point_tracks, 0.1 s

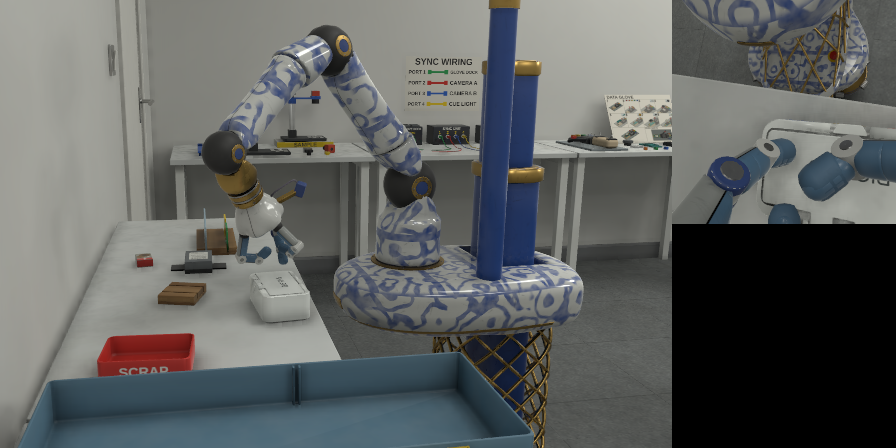R -102 64 1355, 34 73 59, -12 65 -75, 9, tips 0 1 147, 16 9 108, -16 9 108. Base. Camera 451, 1 -97 -22
0: (254.9, 209.8, 1.285)
1: (282.3, 251.7, 1.366)
2: (279.6, 262.5, 1.344)
3: (0.000, 0.001, 0.147)
4: (0.016, 0.009, 0.108)
5: (-0.016, 0.009, 0.108)
base: (0.000, 0.000, 0.000)

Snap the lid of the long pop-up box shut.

0: (254.7, 204.4, 1.282)
1: (282.3, 246.7, 1.364)
2: (279.6, 257.4, 1.342)
3: (0.000, 0.000, 0.147)
5: (-0.016, 0.010, 0.108)
